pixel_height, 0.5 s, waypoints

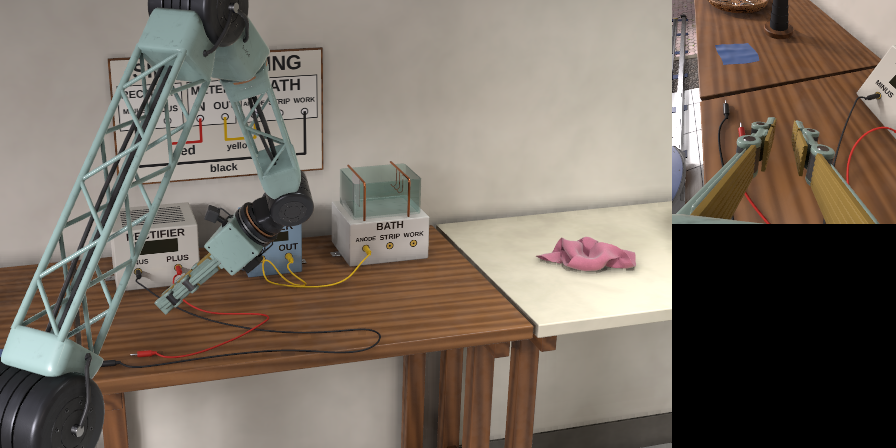R -332 854 1836, -72 68 14, 19 0 98, 27. Base. Camera 948, 0 35 93, 100 0 0

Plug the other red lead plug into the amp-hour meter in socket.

R176323062499461499500 B500500500
